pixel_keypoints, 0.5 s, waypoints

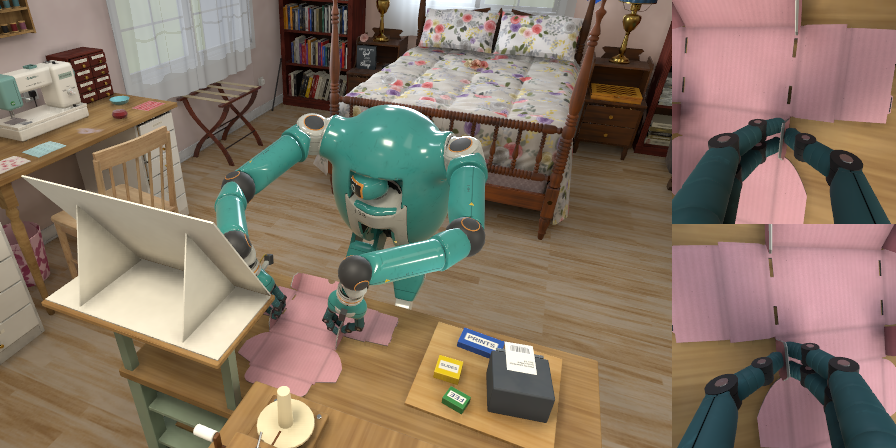R -159 220 1242, 29 72 63, 90 2 -44, 0, tips 0 -8 145, 12 7 146, -12 6 147. L 14 251 1190, -11 64 76, 94 33 -14, 0, tips 0 7 144, 12 -7 146, -12 -7 146. Base. Camera 884, 1 -85 -52

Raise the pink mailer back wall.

R431559530438618509447619507t500521488i500485493m500482491 L522590530513647506507642507t500480489i500515493m500516492 B500500500
